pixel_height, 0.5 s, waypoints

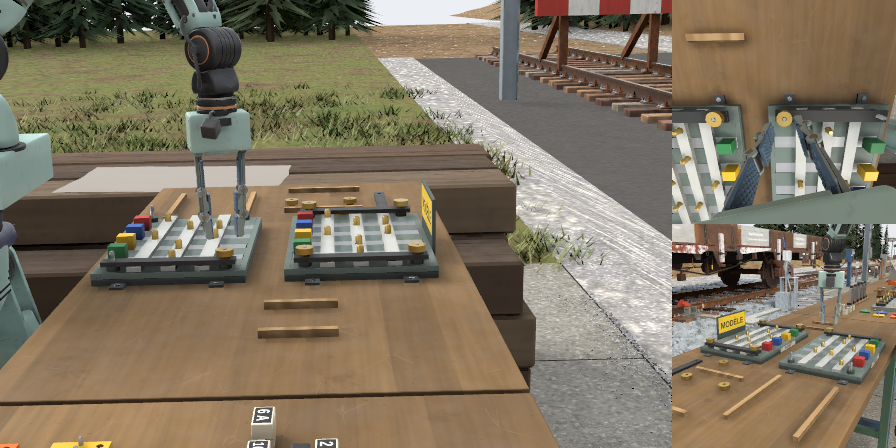R -191 344 1439, 1 100 0, -97 0 -26, 37. Base. Camera 439, -1 24 97, 100 2 0

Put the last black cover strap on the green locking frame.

R223223095 B500535500
